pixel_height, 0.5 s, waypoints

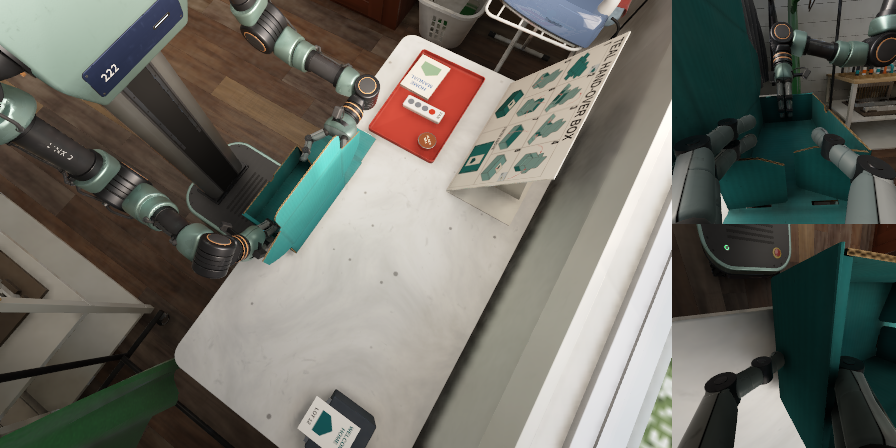R -204 814 200, 26 89 37, 51 -45 73, 4, tips 0 -7 142, 12 14 146, -12 14 146. L -81 744 378, -56 9 -83, -82 12 56, 61, tips 0 39 145, 12 -38 146, -12 -38 147. Base. Camera 853, -4 96 28, 100 4 0

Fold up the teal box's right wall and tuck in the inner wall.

R269235040501497500501t500499500i500501500m500501500 L312160111499500500501t500500500i500500500m500500500 B500500500
